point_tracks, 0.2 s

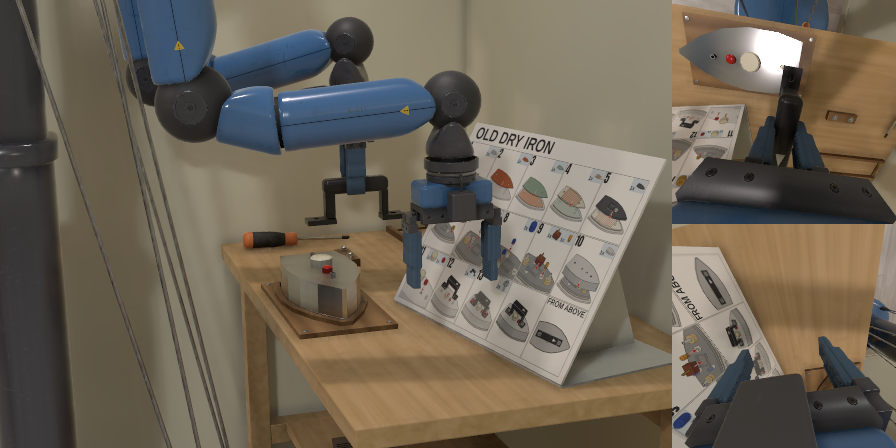R 150 64 1448, 3 97 23, -97 9 -25, 94. L 27 -62 1766, 3 97 22, -22 -21 95, 27. Base. Camera 1296, -3 -98 -22
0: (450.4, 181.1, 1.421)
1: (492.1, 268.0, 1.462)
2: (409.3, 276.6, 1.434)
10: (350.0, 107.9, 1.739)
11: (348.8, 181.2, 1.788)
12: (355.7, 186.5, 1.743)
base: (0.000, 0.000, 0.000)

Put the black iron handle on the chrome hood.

0: (450.5, 181.2, 1.421)
1: (492.2, 268.1, 1.462)
2: (409.3, 276.7, 1.434)
10: (346.9, 104.4, 1.728)
11: (348.2, 179.8, 1.764)
12: (349.0, 182.1, 1.744)
